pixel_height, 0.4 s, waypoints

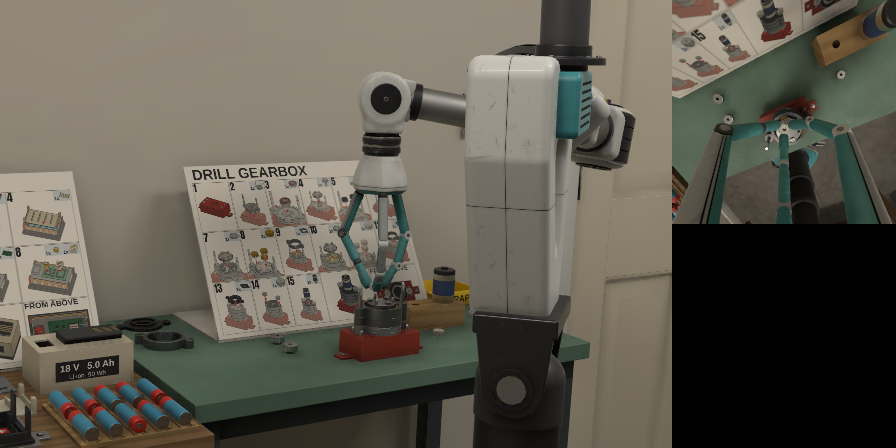R 77 390 1668, 0 100 -1, 92 0 -40, 13, tips 0 -13 199, 12 7 199, -11 6 199. Base. Camera 500, 1 18 98, 100 -4 0

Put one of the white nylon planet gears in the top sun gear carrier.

R375288099500500500487t500503499i495497498m505497498
